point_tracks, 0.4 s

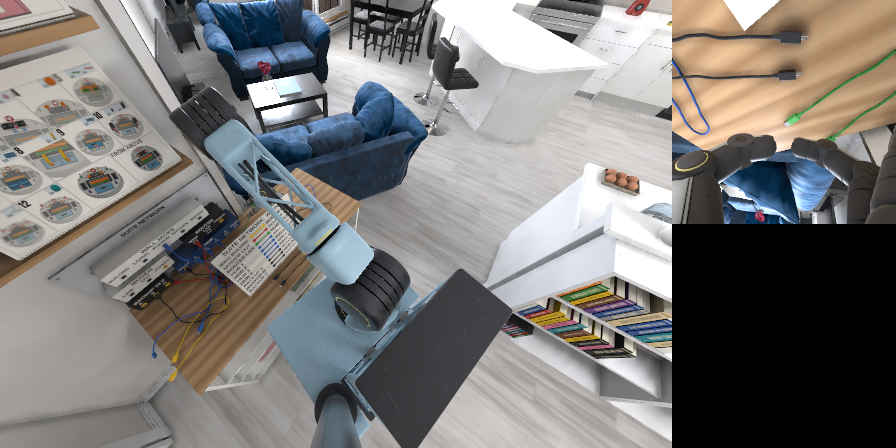R -352 -114 1219, -5 17 98, -94 32 -10, 16, tips 0 -21 158, 30 125 157, 0 18 160, -30 125 156. Base. Camera 1899, 0 -54 -84
0: (264.5, 195.6, 1.101)
1: (273.4, 201.1, 1.221)
2: (267.1, 203.2, 1.217)
3: (0.000, -0.021, 0.158)
4: (0.030, 0.125, 0.157)
5: (0.000, 0.018, 0.160)
6: (-0.030, 0.125, 0.156)
base: (0.000, 0.000, 0.000)

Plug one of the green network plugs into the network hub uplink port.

0: (265.4, 193.3, 1.136)
1: (276.5, 200.1, 1.252)
2: (270.4, 199.2, 1.256)
6: (-0.030, 0.126, 0.156)
